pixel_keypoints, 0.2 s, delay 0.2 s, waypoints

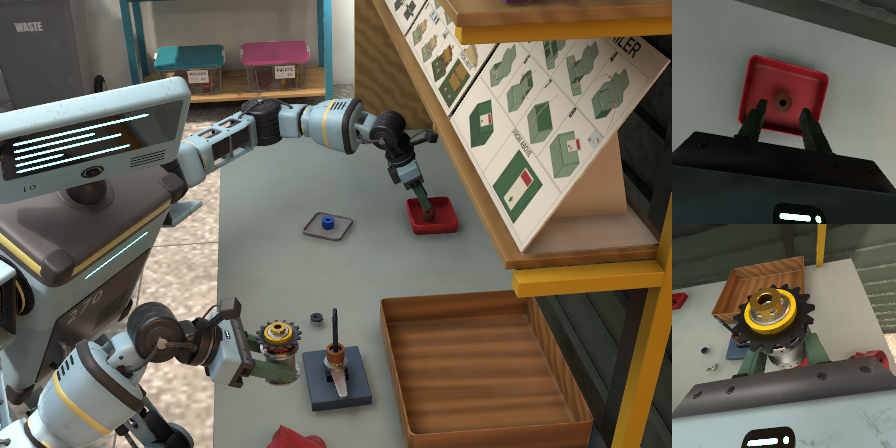R -80 211 1239, 84 28 46, 27 52 -81, 44. L 214 -63 1972, 45 74 50, 9 52 -85, 46. Base. Camera 1062, -1 -85 -53

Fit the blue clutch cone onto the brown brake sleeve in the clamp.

R375676500442685497450721502 L525383492544457486548437485 B500500500
